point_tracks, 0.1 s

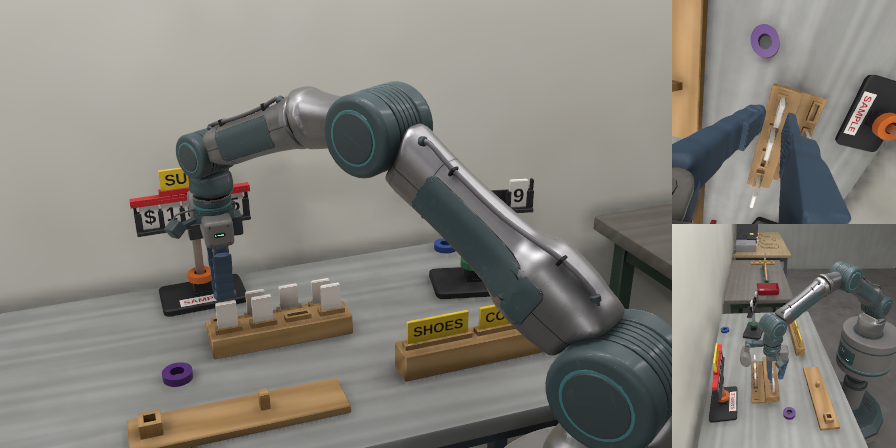R -200 110 1309, 4 91 40, -28 -38 88, 24. Base. Camera 747, -4 -91 -40
0: (214.0, 223.0, 1.261)
1: (223.0, 291.2, 1.290)
2: (219.4, 279.7, 1.329)
base: (0.000, 0.000, 0.000)

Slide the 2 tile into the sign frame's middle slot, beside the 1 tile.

0: (214.7, 226.2, 1.264)
1: (223.2, 294.2, 1.293)
2: (219.7, 282.7, 1.332)
